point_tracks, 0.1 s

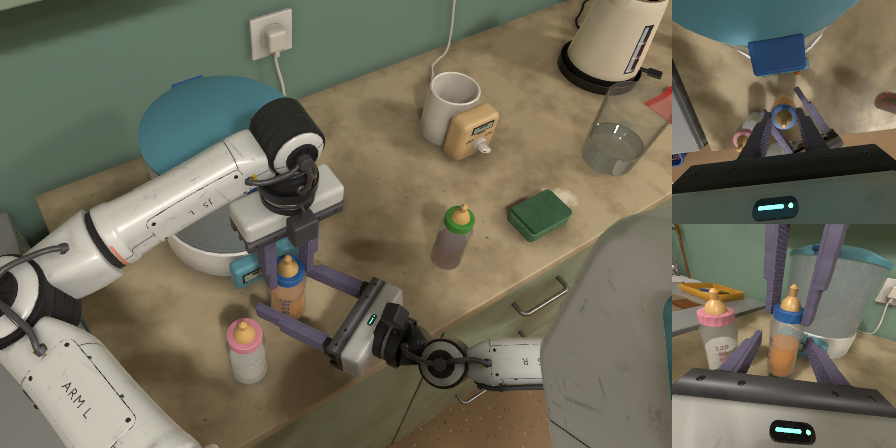R -78 95 843, -85 -32 41, 51 -68 53, 80. L -66 63 789, -6 58 81, 85 -40 35, 45. Camera 809, 6 -59 -80
0: (352.3, 319.4, 0.794)
1: (261.9, 313.4, 0.817)
2: (300.2, 263.1, 0.870)
10: (286.8, 216.7, 0.692)
11: (307.5, 258.6, 0.801)
12: (266.2, 278.6, 0.778)

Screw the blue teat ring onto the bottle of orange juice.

0: (372.3, 327.9, 0.781)
1: (280.0, 321.6, 0.804)
2: (317.7, 270.0, 0.857)
10: (287.0, 216.6, 0.692)
11: (304.6, 260.0, 0.798)
12: (269.5, 277.0, 0.779)
